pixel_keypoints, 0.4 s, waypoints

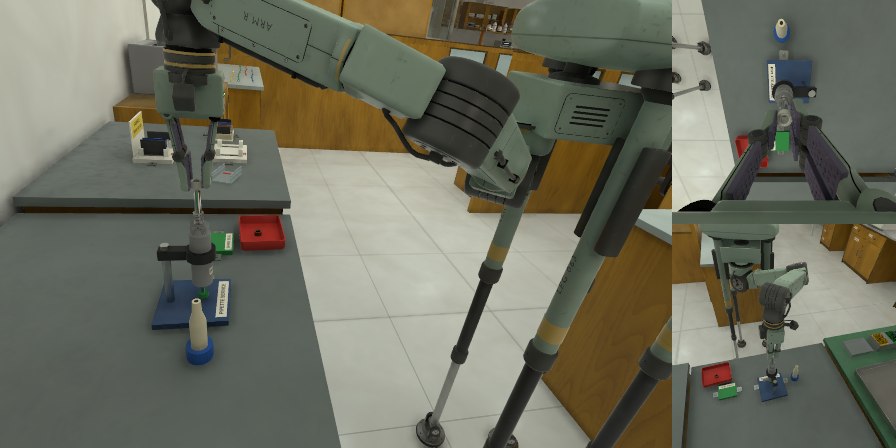R -209 -73 574, -11 88 45, -97 0 -23, 15. Base. Camera 467, 11 -88 -46

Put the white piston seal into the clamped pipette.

R357313509367435505353434511 B499500500
